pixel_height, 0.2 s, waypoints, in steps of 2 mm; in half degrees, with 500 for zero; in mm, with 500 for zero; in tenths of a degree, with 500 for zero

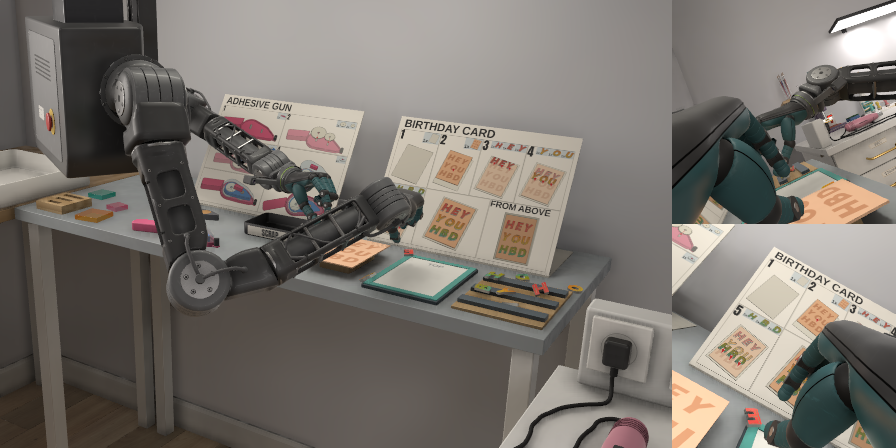R 145 489 1548, 11 84 53, 39 -53 76, 12, tips 15 28 124, 15 65 125, 6 44 74, -10 40 66. L -15 486 1627, 37 67 -64, -54 72 43, 12, tips 15 -28 124, 15 -65 125, 6 -44 75, -10 -40 66. Base. Camera 1435, 1 30 96, 100 -3 0

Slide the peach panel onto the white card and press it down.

R389230471519478498500t500500500i499500500m500500499r500499499 L321218471499505496501t500500500i500499501m500500500r500500500
